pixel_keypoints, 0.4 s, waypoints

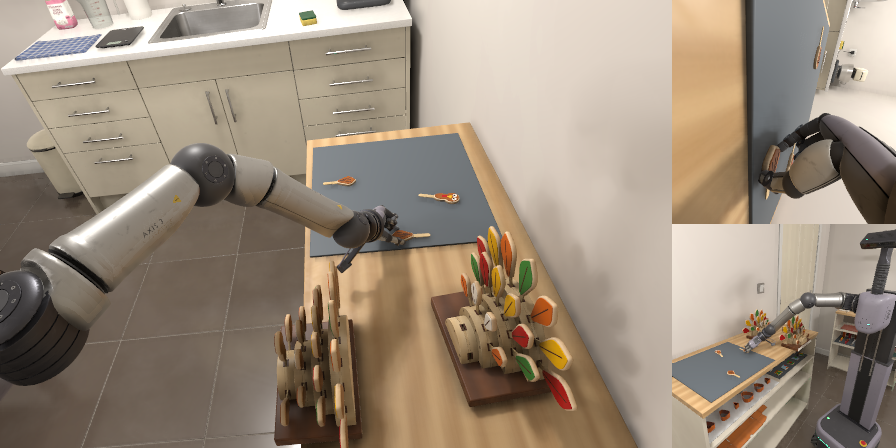R 136 23 993, 77 38 52, -18 -65 74, 18, tips 13 18 104, 13 60 105, 6 37 55, -9 34 50. Base. Camera 712, -11 -74 -67

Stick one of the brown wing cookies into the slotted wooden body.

R519474489562511495559501484t501512498i501489497m500501497r500501497 B500500500
